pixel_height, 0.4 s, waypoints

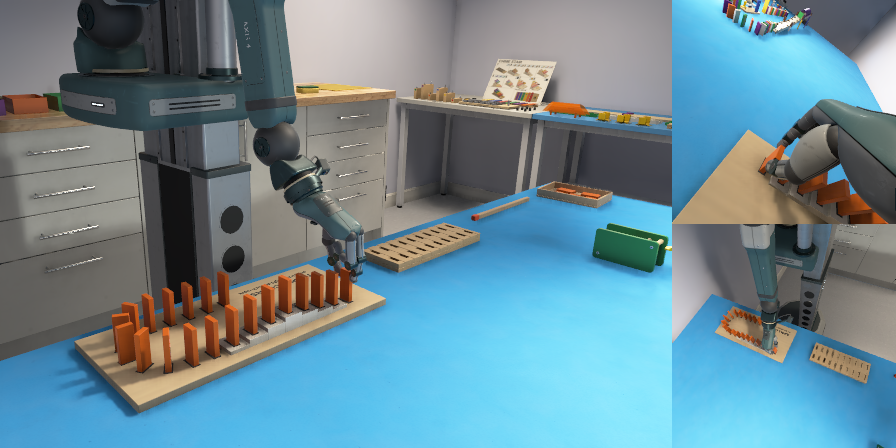R 24 370 871, 13 99 10, 69 -2 -72, 9, tips 16 30 124, 15 63 125, 7 44 68. Base. Camera 433, 1 31 95, 100 -2 0

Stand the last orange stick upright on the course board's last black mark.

R345271063500500500506t500495500i500505500m500500500 B500500500
